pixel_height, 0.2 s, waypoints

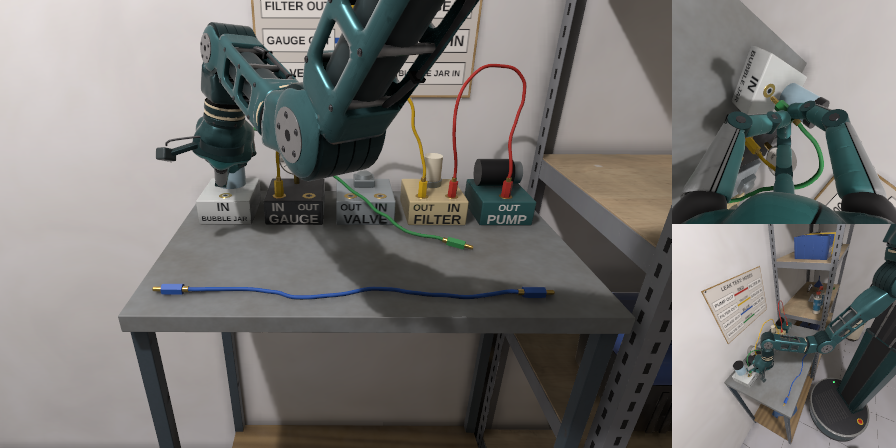R -198 272 766, -21 69 69, 5 -69 72, 1, tips 0 0 146, 12 7 151, -11 6 152. Base. Camera 384, 0 45 90, 100 0 0

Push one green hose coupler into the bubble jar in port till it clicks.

R223167113512488491502t500505497i479488485m522487485 B500500500
